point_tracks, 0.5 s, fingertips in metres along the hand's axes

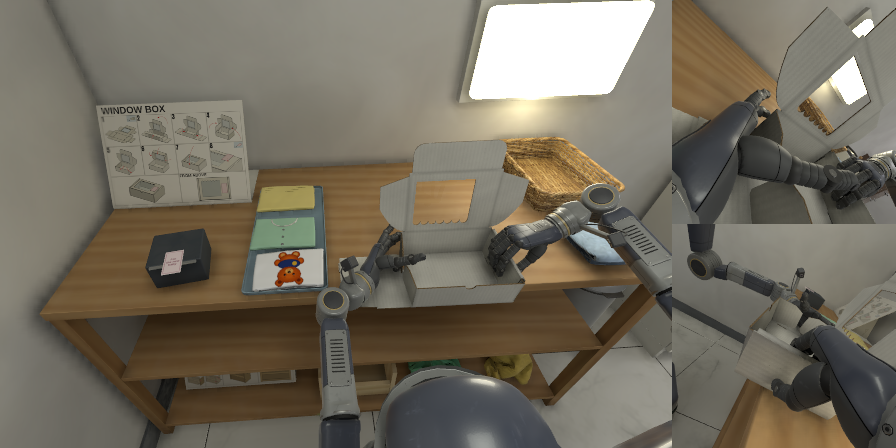R 387 108 758, -35 83 43, -93 -24 -29, 14, tips 16 35 123, 21 64 125, 4 63 124, -13 62 122, -27 68 109. L 183 70 779, 99 -9 9, 13 65 -75, 96, tips 71 13 109, 27 -143 97, 3 -129 120, -16 -134 108, -14 -32 73. Base. Camera 1400, -2 -76 -65
0: (537.3, 226.9, 0.707)
1: (510.8, 272.0, 0.763)
2: (499.3, 269.0, 0.753)
3 thumb: (0.016, 0.035, 0.123)
4 index: (0.021, 0.064, 0.125)
5 middle: (0.004, 0.063, 0.124)
6 ring: (-0.013, 0.062, 0.122)
7 little: (-0.027, 0.068, 0.109)
10: (362.5, 258.1, 0.768)
11: (421.0, 271.9, 0.735)
12: (405.9, 236.2, 0.822)
13 thumb: (0.071, 0.013, 0.109)
14 index: (0.027, -0.143, 0.097)
15 middle: (0.003, -0.129, 0.120)
16 ring: (-0.016, -0.134, 0.108)
17 little: (-0.014, -0.032, 0.073)
base: (0.000, 0.000, 0.000)

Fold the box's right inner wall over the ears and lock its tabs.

0: (520.3, 223.5, 0.718)
1: (515.6, 276.9, 0.741)
2: (502.3, 275.8, 0.737)
3 thumb: (0.015, 0.035, 0.123)
4 index: (0.021, 0.063, 0.125)
5 middle: (0.005, 0.062, 0.123)
6 ring: (-0.013, 0.061, 0.121)
10: (362.2, 264.6, 0.781)
11: (420.2, 274.8, 0.741)
12: (405.0, 240.7, 0.832)
13 thumb: (0.071, 0.013, 0.110)
14 index: (0.027, -0.144, 0.096)
15 middle: (0.003, -0.129, 0.121)
16 ring: (-0.016, -0.133, 0.108)
17 little: (-0.019, -0.033, 0.070)
